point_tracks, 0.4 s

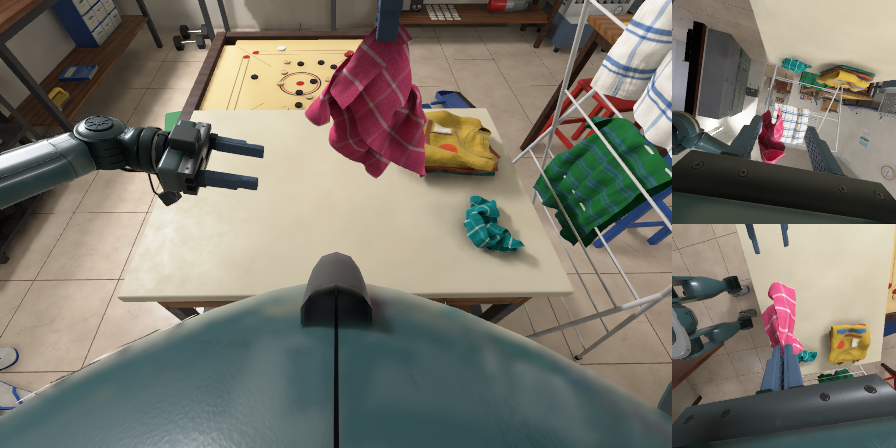R 52 -203 314, 0 57 82, -2 -82 57, 3. L -131 -91 487, 97 13 19, 0 -82 58, 60. Base. Head 0 55. Camera 1353, 0 -57 -82
0: (408.3, -165.5, 0.216)
1: (387.1, 28.8, 0.308)
2: (384.5, 18.6, 0.321)
10: (170.7, 152.7, 0.465)
11: (255.9, 148.2, 0.510)
12: (248.3, 184.3, 0.464)
base: (0.000, 0.000, 0.000)
head: (0.001, 0.961)

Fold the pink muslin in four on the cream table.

0: (408.4, -165.1, 0.216)
1: (387.0, 28.2, 0.309)
2: (384.8, 19.4, 0.320)
10: (186.8, 158.4, 0.474)
11: (269.1, 149.1, 0.512)
12: (263.1, 185.0, 0.466)
